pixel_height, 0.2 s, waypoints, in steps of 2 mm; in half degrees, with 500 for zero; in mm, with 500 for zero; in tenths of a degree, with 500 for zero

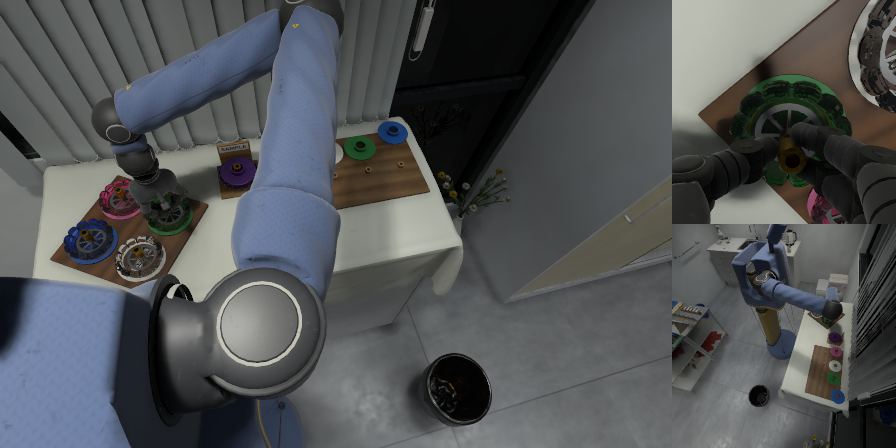R -408 934 595, -7 99 15, -85 2 -52, 9, tips 0 -16 176, 15 15 178, -15 17 177. Base. Camera 1908, 6 86 51, 100 -7 0

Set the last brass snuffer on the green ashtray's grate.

R167206487500500500491t500499500i500499500m500499500
